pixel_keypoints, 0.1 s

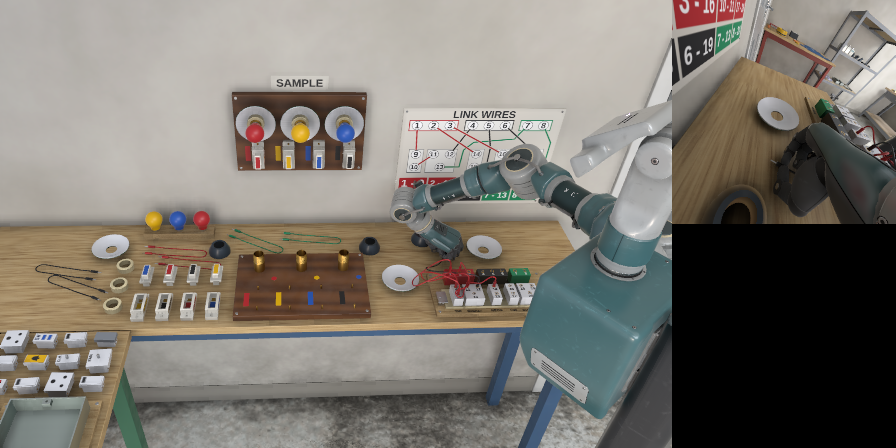R 301 83 1622, 12 66 74, 95 13 -27, 0, tips 18 38 106, 19 53 108, 6 43 73, -10 40 65, -21 39 59. Base. Camera 1916, 3 -78 -63

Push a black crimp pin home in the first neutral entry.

R609500499t502518488i504483487m500500497r500500497l501500498 B500500500
